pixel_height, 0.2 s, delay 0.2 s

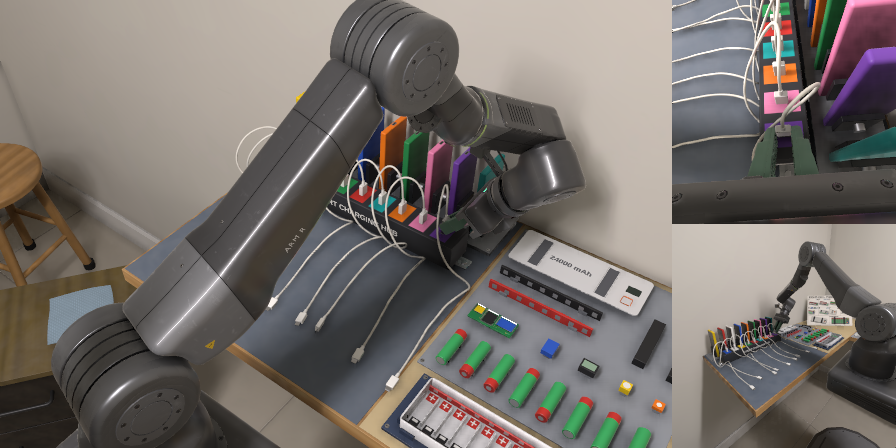R 182 758 829, -51 76 39, 61 0 79, 15. Base. Camera 836, -1 67 74, 100 2 0

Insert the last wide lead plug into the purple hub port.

R450228064500500500485 B500500500
